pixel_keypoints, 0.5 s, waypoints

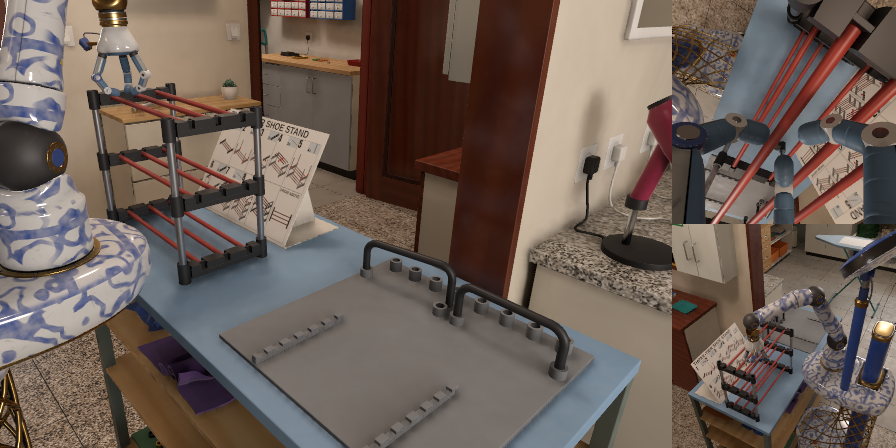R -487 -301 1203, 5 93 36, 74 -27 62, 29, tips 0 -23 133, 19 11 133, -19 11 133. Base. Camera 1366, 2 -92 -40

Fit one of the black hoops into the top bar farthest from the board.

R271210480269295479293291484t500500501i500500500m499501500
